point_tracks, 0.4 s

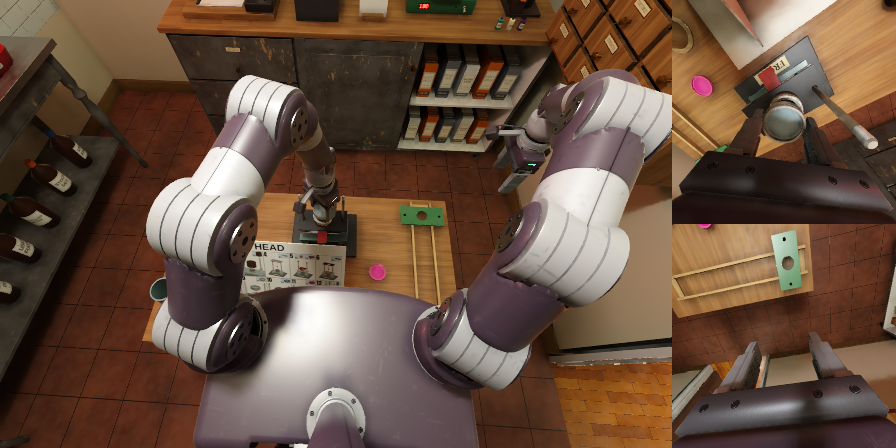R 430 -123 759, 0 46 89, 6 -89 45, 67. L -38 -44 857, 0 45 89, -70 -63 32, 55. Base. Head 3 63. Camera 934, 0 -45 -89
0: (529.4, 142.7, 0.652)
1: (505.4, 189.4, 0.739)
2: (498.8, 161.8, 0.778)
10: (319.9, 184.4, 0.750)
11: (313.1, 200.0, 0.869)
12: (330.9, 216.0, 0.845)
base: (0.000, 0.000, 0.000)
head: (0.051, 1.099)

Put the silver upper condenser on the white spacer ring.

0: (529.3, 142.6, 0.652)
1: (505.3, 189.3, 0.739)
2: (498.8, 161.8, 0.778)
10: (319.2, 185.4, 0.756)
11: (313.7, 201.8, 0.873)
12: (329.0, 215.6, 0.852)
head: (0.050, 1.097)
